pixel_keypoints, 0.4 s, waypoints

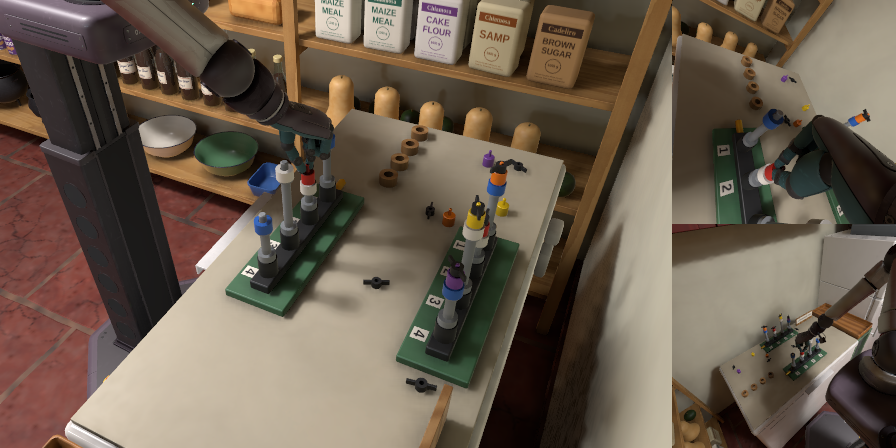R -46 -101 985, 3 75 66, 91 -30 29, 0, tips 14 35 124, 17 49 125, 7 45 65, -10 43 57, -21 41 52. Base. Camera 739, 0 -75 -66

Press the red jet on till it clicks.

R468312494466409495478404495t501508498i501495498m500500501r500499501l500499501 B500500500
